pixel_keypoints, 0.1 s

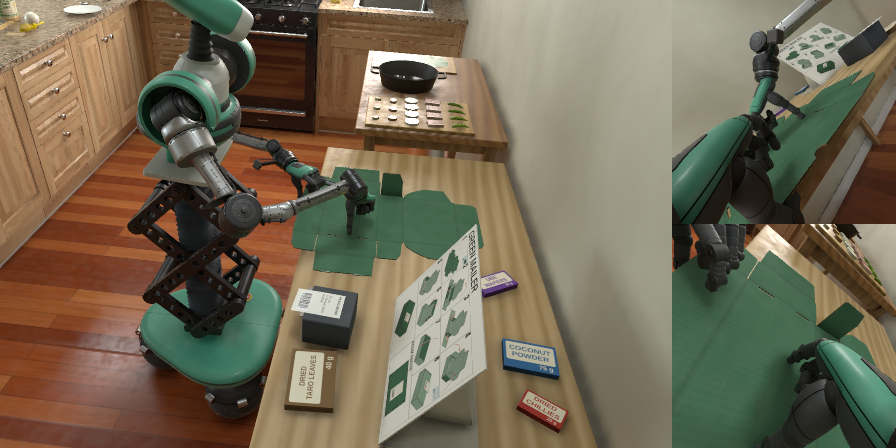R 58 -12 1634, -3 82 58, 29 -54 79, 74, tips 15 -15 122, 15 104 124, 6 44 74, -10 40 66, -22 39 60. L -79 -78 1715, 38 92 12, -58 13 80, 35, tips 16 -12 110, 15 -80 111, 6 -44 75, -10 -40 66, -21 -39 60. Base. Camera 935, 5 -82 -57

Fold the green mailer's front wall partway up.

R520450504514509507520489500t497507501i501487504m500500500r501500500l500499500 L467402490476456490484452494t500499500i500500500m500500500r500500500l500500500 B500500500
